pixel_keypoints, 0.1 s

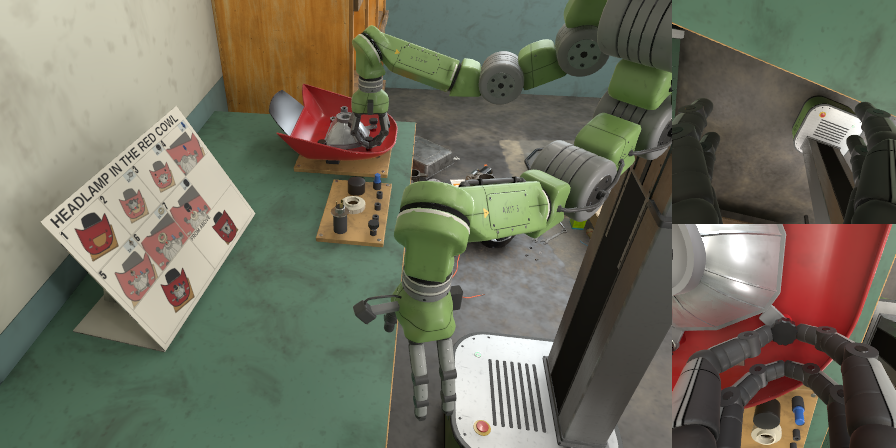R 87 -217 1379, 2 79 61, 100 1 -4, 17, tips 18 -16 145, 18 17 145, -18 4 140, -18 -4 140. L 113 194 735, 2 79 61, -20 -60 78, 126, tips 18 74 147, 18 -74 147, -18 -74 147, -18 74 147. Base. Camera 730, -2 -79 -61

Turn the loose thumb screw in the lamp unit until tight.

R531312500526374502534377498t500542469i500443447m500457460r500543460 L586615500 B500500500
